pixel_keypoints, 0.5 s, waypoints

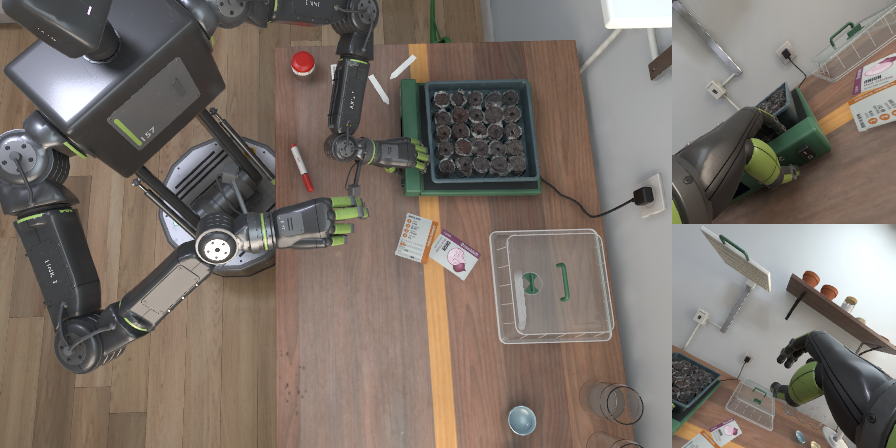R 23 -18 834, 71 -2 70, 68 -20 -70, 30, tips 15 24 124, 23 69 125, 6 70 125, -10 40 66, -21 39 60. L 196 -138 1256, 47 19 86, -88 12 46, 41, tips 15 -13 124, 21 -68 125, 4 -69 124, -12 -72 121, -27 -78 109. Camera 1228, 0 -22 -98

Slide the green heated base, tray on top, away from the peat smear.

R462484502506486500525478504t500500500i499500500m500500500r500500500l500500500 L582350517590379511606375516t505455485i499516495m500507498r500505500l500503500
